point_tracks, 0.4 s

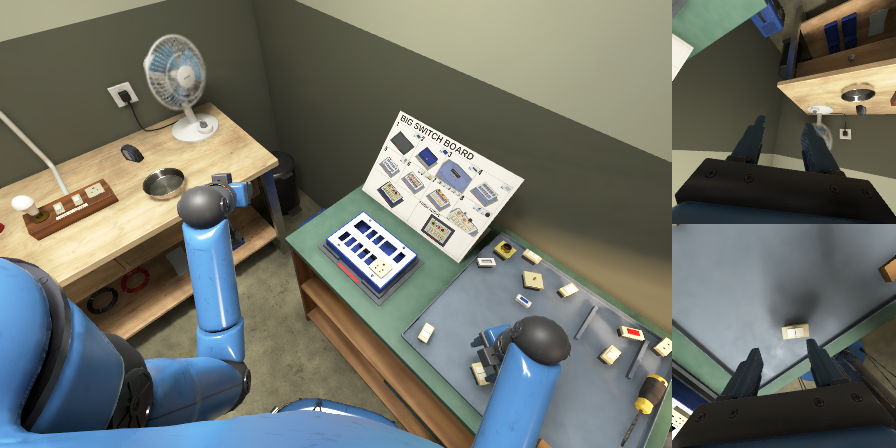R 336 306 677, 2 53 85, 20 83 -53, 62. L -242 -84 729, -7 -25 96, -100 7 -5, 50. Base. Camera 824, 0 -60 -80
0: (509.3, 349.9, 0.575)
1: (476.4, 340.4, 0.698)
2: (493.0, 379.2, 0.655)
10: (220.4, 196.6, 0.614)
11: (220.4, 189.2, 0.728)
12: (249.8, 187.2, 0.731)
base: (0.000, 0.000, 0.000)

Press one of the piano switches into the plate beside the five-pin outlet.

0: (510.6, 357.5, 0.596)
1: (478.1, 351.0, 0.716)
2: (494.5, 389.3, 0.669)
10: (220.6, 196.4, 0.615)
11: (220.5, 189.2, 0.729)
12: (250.0, 187.2, 0.732)
